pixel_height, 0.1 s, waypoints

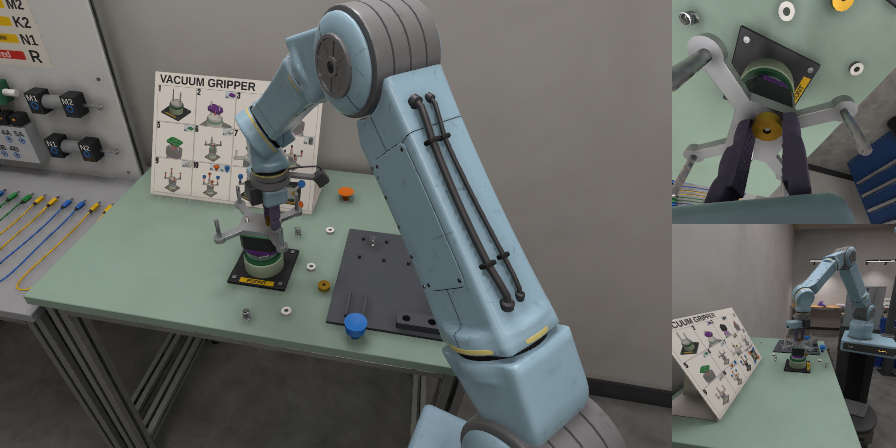R -108 516 651, 0 100 -1, 46 -1 -89, 26. Base. Camera 651, 1 62 78, 100 -2 0

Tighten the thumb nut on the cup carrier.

R273220135500499500486
